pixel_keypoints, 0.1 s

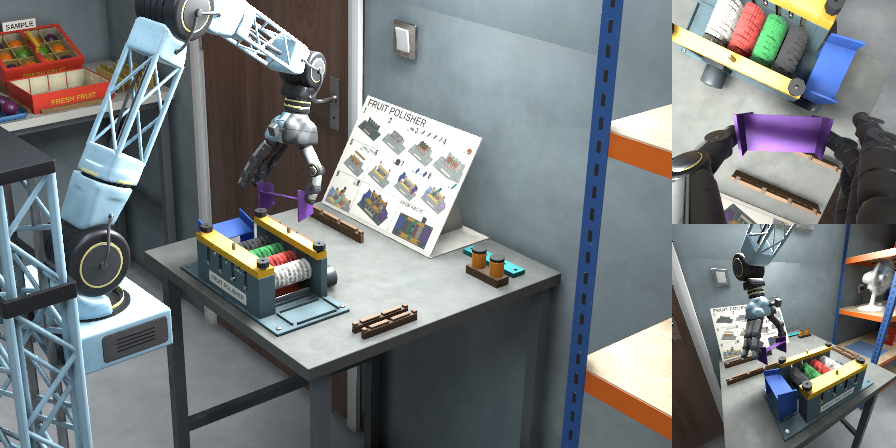R -116 -81 2543, -15 97 17, -85 -21 48, 106, tips 0 -68 176, 30 98 176, 0 62 178, -30 102 174. Base. Camera 1104, 0 -92 -40

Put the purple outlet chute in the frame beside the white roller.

R476372481480459479450438487t500514500i500500500m500480499r500506496 B500500500
